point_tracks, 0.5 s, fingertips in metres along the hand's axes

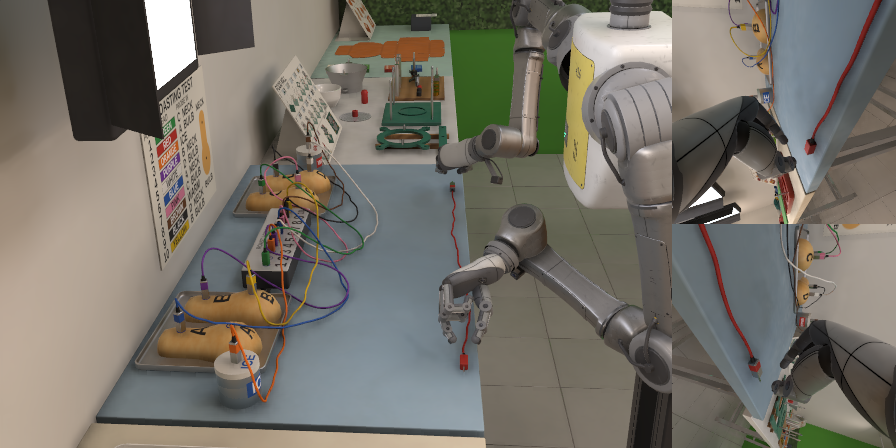R 309 -141 2099, 12 20 97, -99 -1 12, 12, tips 15 31 134, 16 71 136, 7 47 80, -11 44 71. L 222 193 1370, -8 86 -50, 99 1 -14, 12, tips 15 -31 134, 16 -71 135, 7 -47 80, -11 -44 71. Base. Camera 801, -5 -91 -41
0: (452.5, 157.0, 1.983)
1: (457.3, 170.0, 2.097)
2: (445.2, 170.0, 2.101)
3 thumb: (0.015, 0.031, 0.134)
4 index: (0.016, 0.071, 0.136)
5 middle: (0.007, 0.047, 0.080)
6 ring: (-0.011, 0.044, 0.071)
10: (463.0, 272.7, 1.430)
11: (472.6, 334.9, 1.368)
12: (453.7, 334.3, 1.372)
13 thumb: (0.015, -0.031, 0.134)
14 index: (0.016, -0.071, 0.135)
15 middle: (0.007, -0.047, 0.080)
16 ring: (-0.011, -0.044, 0.071)
base: (0.000, 0.000, 0.000)

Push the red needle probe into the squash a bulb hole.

0: (452.0, 157.5, 1.980)
1: (456.9, 170.4, 2.095)
2: (444.7, 170.4, 2.099)
4 index: (0.016, 0.070, 0.135)
5 middle: (0.007, 0.047, 0.079)
10: (463.0, 273.1, 1.429)
11: (472.7, 335.4, 1.367)
12: (453.7, 334.8, 1.372)
13 thumb: (0.015, -0.030, 0.134)
15 middle: (0.007, -0.048, 0.080)
16 ring: (-0.011, -0.043, 0.071)
